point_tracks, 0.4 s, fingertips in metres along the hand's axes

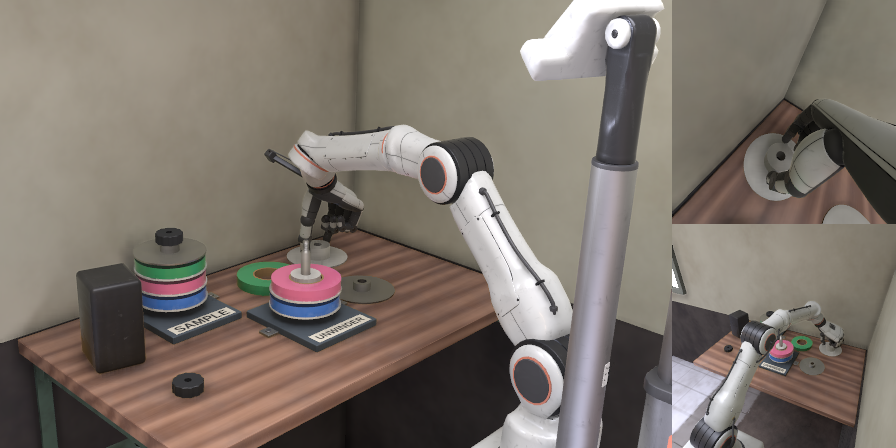R -43 37 1989, -22 86 46, 57 -27 78, 40, tips 21 24 177, 21 109 178, 9 62 106, -14 57 94, -30 55 85. Base. Camera 757, 2 -94 -34
0: (327.6, 193.0, 1.934)
1: (308.5, 242.8, 1.965)
2: (323.9, 235.3, 2.012)
3 thumb: (0.021, 0.024, 0.177)
4 index: (0.021, 0.109, 0.178)
5 middle: (0.009, 0.062, 0.106)
6 ring: (-0.014, 0.057, 0.094)
7 little: (-0.030, 0.055, 0.085)
base: (0.000, 0.000, 0.000)

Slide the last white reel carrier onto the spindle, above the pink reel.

0: (327.6, 196.5, 1.936)
1: (308.6, 246.2, 1.968)
2: (323.6, 238.8, 2.014)
3 thumb: (0.022, 0.025, 0.177)
4 index: (0.021, 0.108, 0.178)
6 ring: (-0.014, 0.057, 0.093)
